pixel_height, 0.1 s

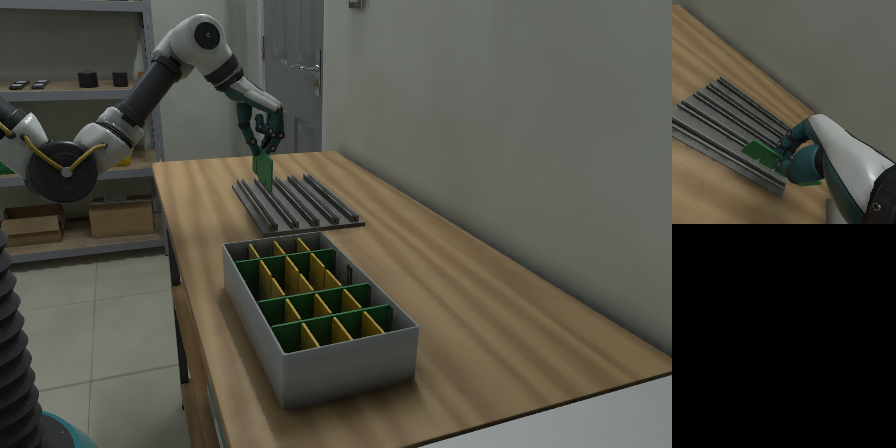R -137 234 1011, -1 100 0, 94 0 35, 0, tips 15 39 124, 24 53 125, 6 53 125, -9 40 58, -21 40 53. Base. Camera 375, 1 35 94, 100 -2 0

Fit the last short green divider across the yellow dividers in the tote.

R260148142500503500500t502511496i498493497m499493497r500500499l500500500
